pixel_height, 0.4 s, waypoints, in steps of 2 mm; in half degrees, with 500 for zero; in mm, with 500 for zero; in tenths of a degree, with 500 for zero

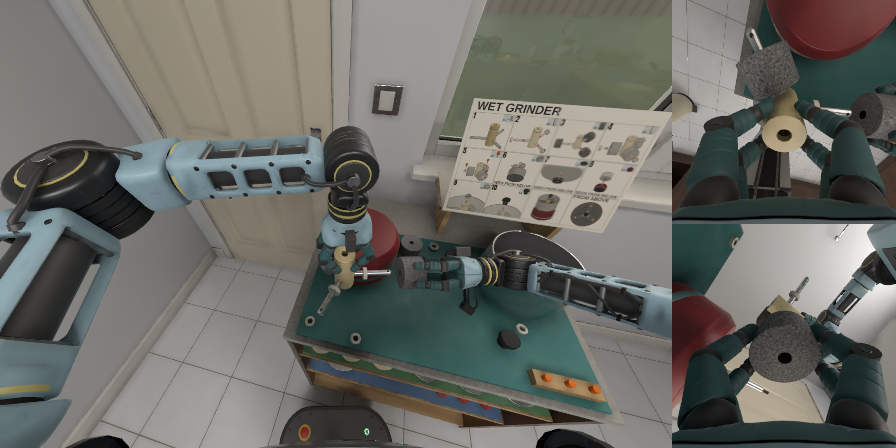R 167 425 254, -100 0 -2, 1 -77 -64, 50, tips 19 -32 130, 19 34 131, -19 34 131, -19 -33 131. L 16 375 252, 0 100 0, 99 0 12, 18, tips 19 18 130, 19 -17 130, -19 -16 130, -19 16 130. Base. Camera 1443, 0 73 68, 100 0 0

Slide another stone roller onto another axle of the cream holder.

R398271509500500500485t499528491i502455481m502456481r502544481 L343258535501500500485t498476489i507539473m507538473r508463475 B500500500
